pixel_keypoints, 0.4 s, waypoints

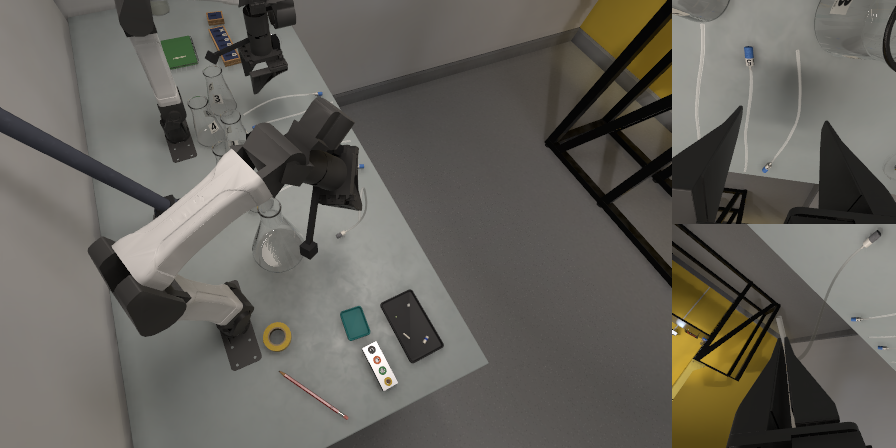R 40 -33 662, 55 9 83, -83 -5 56, 3. L -241 -403 988, -4 45 89, -42 -82 39, 75. Camera 830, 5 -46 -89

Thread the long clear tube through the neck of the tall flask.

R465443402522431392515435393
